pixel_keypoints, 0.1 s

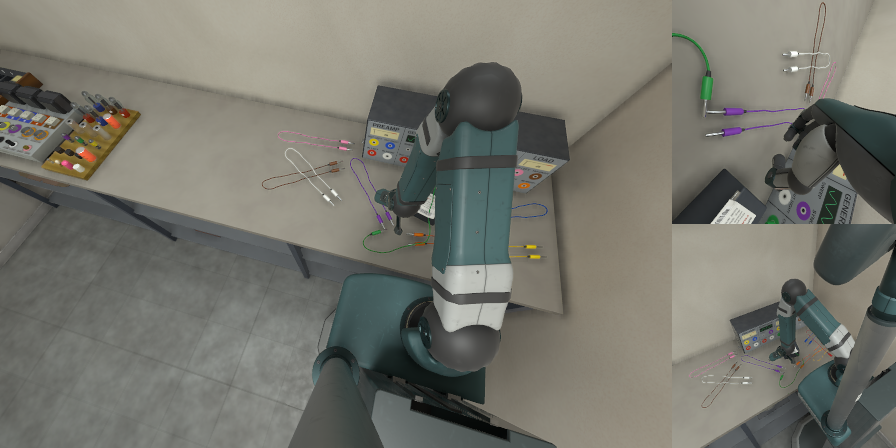R 207 -82 913, 55 2 84, -76 -40 51, 14, tips 17 27 106, 17 67 108, 7 44 74. Base. Camera 1778, 0 -41 -91

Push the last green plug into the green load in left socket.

R538479483552484494547479486t500500500i500500500m500499499 B500500500
